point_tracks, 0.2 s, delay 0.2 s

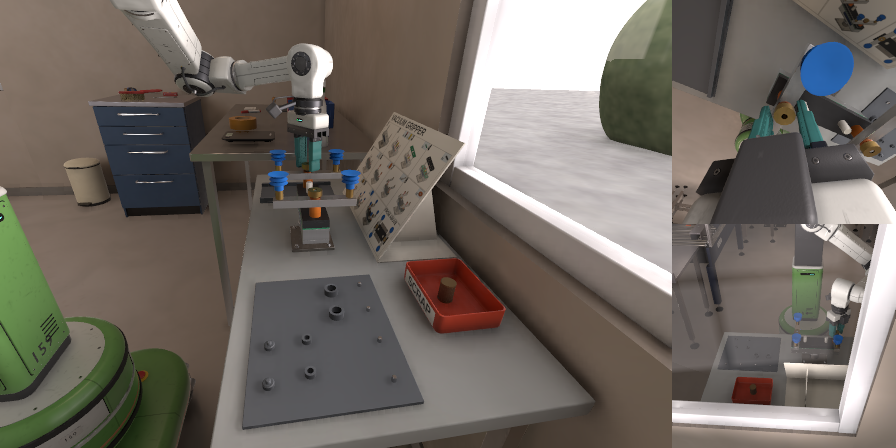R -71 -150 794, -4 89 46, 73 34 -59, 36. Base. Camera 395, 3 -89 -45
0: (306.8, 112.6, 0.739)
1: (299.2, 160.4, 0.811)
2: (314.6, 165.5, 0.777)
base: (0.000, 0.000, 0.000)

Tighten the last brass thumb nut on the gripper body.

0: (306.6, 112.7, 0.740)
1: (295.4, 163.0, 0.791)
2: (318.0, 163.1, 0.798)
